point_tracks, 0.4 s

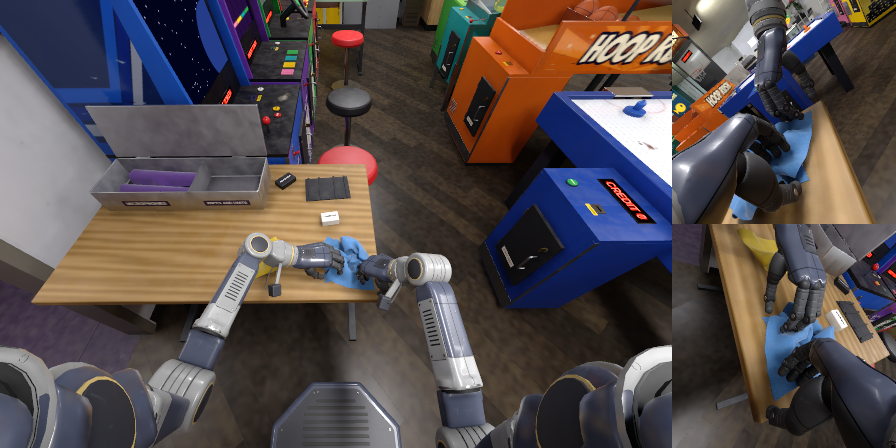R 101 175 724, 3 64 76, -71 -52 47, 40, tips 15 19 124, 21 74 125, 4 74 125, -12 75 122, -28 76 109. L -19 145 752, 33 53 78, -93 34 16, 40, tips 15 -19 124, 21 -75 126, 4 -75 125, -13 -75 121, -27 -77 109. Base. Head 0 52. Camera 709, 0 -61 -79
0: (374.4, 262.6, 0.632)
1: (379.3, 292.0, 0.709)
2: (362.7, 278.4, 0.738)
3: (0.015, 0.019, 0.124)
4: (0.021, 0.074, 0.125)
5: (0.004, 0.074, 0.125)
6: (-0.012, 0.075, 0.122)
7: (-0.028, 0.076, 0.109)
10: (312.0, 254.6, 0.659)
11: (319.1, 275.6, 0.757)
12: (338.1, 269.2, 0.747)
13: (0.015, -0.019, 0.124)
14: (0.021, -0.075, 0.126)
15: (0.004, -0.075, 0.125)
16: (-0.013, -0.075, 0.121)
17: (-0.027, -0.077, 0.109)
base: (0.000, 0.000, 0.000)
head: (-0.001, 0.908)

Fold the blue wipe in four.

0: (374.3, 262.8, 0.632)
1: (379.3, 292.1, 0.710)
2: (362.7, 278.5, 0.738)
10: (316.6, 254.4, 0.659)
11: (323.1, 275.4, 0.758)
12: (342.2, 268.9, 0.748)
17: (-0.028, -0.077, 0.109)
